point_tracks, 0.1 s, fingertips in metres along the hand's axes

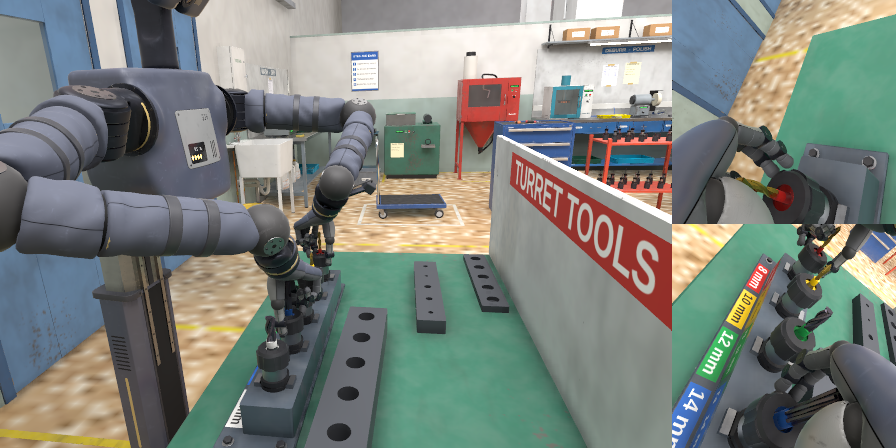R -80 165 763, 4 96 28, 27 -28 92, 56, tips 15 11 124, 24 82 125, 6 82 125, -10 40 63, -22 40 58. L -38 76 1047, 4 96 29, 56 22 -80, 56, tips 15 -11 125, 24 -83 126, 6 -83 125, -10 -40 63, -21 -39 59. Base. Camera 494, -4 -96 -29
0: (284.7, 253.0, 0.729)
1: (281.1, 328.3, 0.728)
2: (297.0, 307.4, 0.798)
3 thumb: (0.015, 0.011, 0.124)
4 index: (0.024, 0.082, 0.125)
5 middle: (0.006, 0.082, 0.125)
6 ring: (-0.010, 0.040, 0.063)
7 little: (-0.022, 0.040, 0.058)
10: (316.6, 206.3, 1.012)
11: (328.0, 259.2, 1.017)
12: (310.9, 250.4, 1.078)
13 thumb: (0.015, -0.011, 0.125)
14 index: (0.024, -0.083, 0.126)
15 middle: (0.006, -0.083, 0.125)
16 ring: (-0.010, -0.040, 0.063)
17 little: (-0.021, -0.039, 0.059)
base: (0.000, 0.000, 0.000)

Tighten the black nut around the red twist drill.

0: (284.1, 252.4, 0.729)
1: (289.9, 327.7, 0.728)
2: (288.1, 306.9, 0.799)
6 ring: (-0.010, 0.040, 0.065)
7 little: (-0.021, 0.039, 0.059)
10: (316.8, 206.2, 1.013)
11: (332.6, 257.3, 1.027)
12: (306.3, 252.2, 1.067)
15 middle: (0.007, -0.083, 0.125)
16 ring: (-0.010, -0.040, 0.064)
